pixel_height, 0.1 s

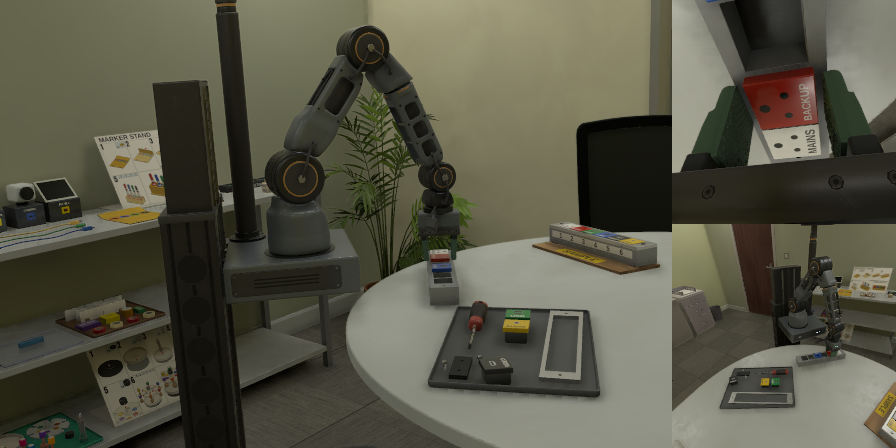R 220 427 1673, 0 100 0, -99 0 10, 53. Base. Camera 483, -1 20 98, 100 7 0

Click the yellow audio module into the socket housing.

R439252059500500500500 B500500500
